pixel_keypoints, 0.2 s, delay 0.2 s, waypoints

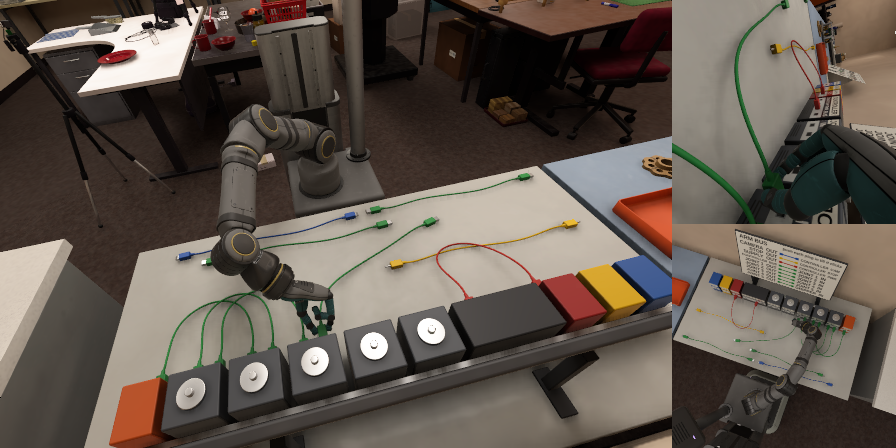R -26 194 589, 21 94 28, 97 -24 8, 6, tips 13 25 105, 14 51 106, 6 37 55. Base. Camera 611, -9 -68 -72

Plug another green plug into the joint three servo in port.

R471573490482661491492656490t501505499i501494498m500500499 B501500500
